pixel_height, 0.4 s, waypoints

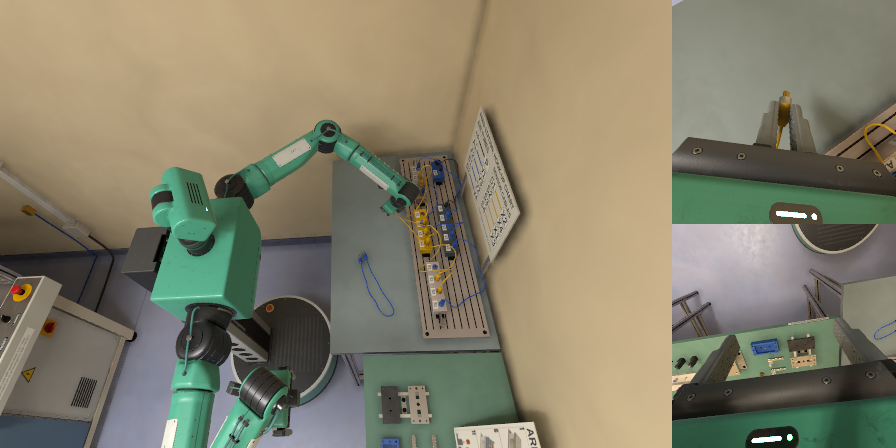R -229 925 97, 0 100 0, 0 0 100, 110. L 65 1205 866, -37 86 35, 68 -1 74, 14. Base. Camera 1298, -10 83 55, 99 12 0

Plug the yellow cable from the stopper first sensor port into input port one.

R288402372 L389206132476480470487 B500500500
